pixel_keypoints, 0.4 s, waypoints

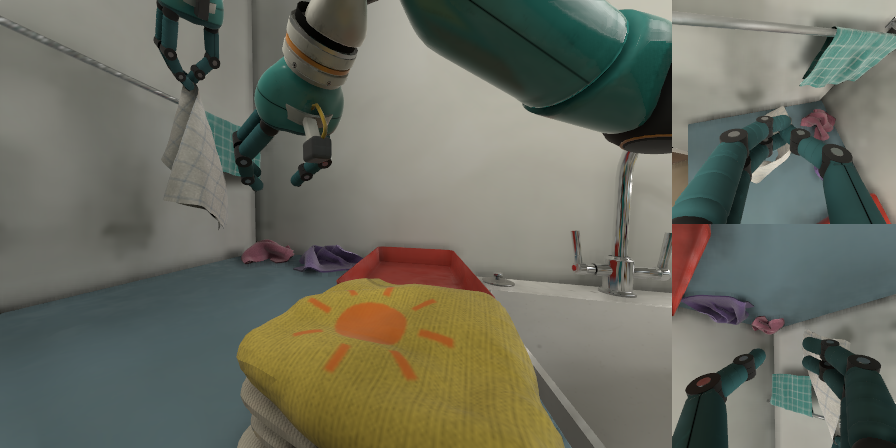R -81 -67 314, -42 50 76, -87 4 -50, 40, tips 0 -29 146, 12 28 147, -12 28 147. L -265 -263 402, -45 64 62, 65 -25 72, 0, tips 0 4 145, 12 -1 145, -12 -3 148. Base. Head -3 3. Camera 157, 0 -100 -5

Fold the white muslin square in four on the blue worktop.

R468309500463430504417425496t500500500i500500500m500500500 L351154496345276477331270472t500472481i500521487m500524485 B500500500 E501501
